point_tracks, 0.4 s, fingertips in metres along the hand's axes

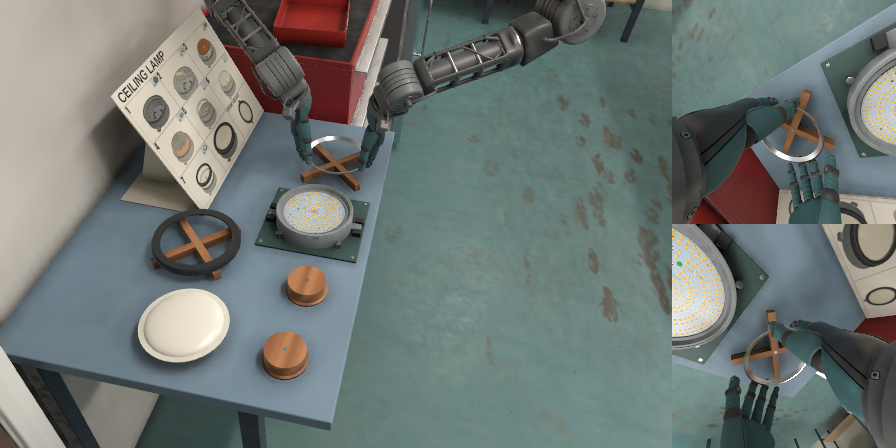R -6 -190 1245, 83 33 46, -54 27 79, 41, tips 68 88 87, 33 139 102, 5 149 107, -22 140 103. L 12 -184 1244, -85 15 51, -52 -36 -77, 41, tips 69 -88 86, 34 -139 102, 6 -149 107, -22 -139 103. Base. Camera 825, 5 -72 -69
0: (285.8, 115.8, 1.190)
1: (340.0, 132.6, 1.221)
2: (325.2, 143.3, 1.269)
3 thumb: (0.068, 0.088, 0.087)
4 index: (0.033, 0.139, 0.102)
5 middle: (0.005, 0.149, 0.107)
6 ring: (-0.022, 0.140, 0.103)
10: (388.5, 127.6, 1.184)
11: (333.0, 133.7, 1.221)
12: (347.2, 146.8, 1.268)
13 thumb: (0.069, -0.088, 0.086)
14 index: (0.034, -0.139, 0.102)
15 middle: (0.006, -0.149, 0.107)
16 ring: (-0.022, -0.139, 0.103)
base: (0.000, 0.000, 0.000)

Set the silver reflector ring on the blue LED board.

0: (279.7, 103.5, 1.140)
1: (336.3, 123.7, 1.164)
2: (322.1, 134.6, 1.214)
3 thumb: (0.069, 0.087, 0.087)
4 index: (0.033, 0.138, 0.103)
5 middle: (0.006, 0.148, 0.108)
6 ring: (-0.022, 0.139, 0.103)
10: (386.1, 119.6, 1.121)
11: (328.7, 124.1, 1.165)
12: (344.0, 138.7, 1.209)
13 thumb: (0.069, -0.087, 0.086)
14 index: (0.033, -0.138, 0.102)
15 middle: (0.006, -0.148, 0.108)
16 ring: (-0.022, -0.140, 0.104)
